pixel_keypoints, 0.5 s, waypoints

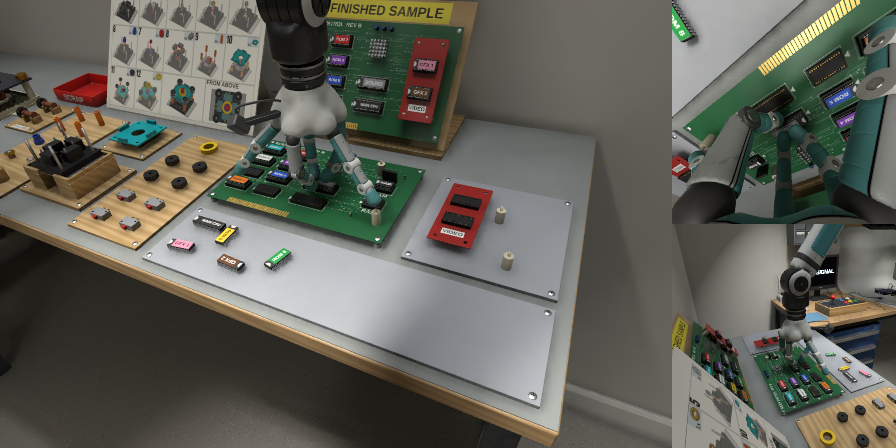R -31 -71 669, 7 77 64, 43 -60 67, 13, tips 0 -15 146, 111 -36 130, 8 11 146, -8 11 146, -110 -36 132. Camera 406, -7 -77 -64

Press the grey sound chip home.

R470336513475450514483436509t500501500i497501503m499499500r501499500l499500500
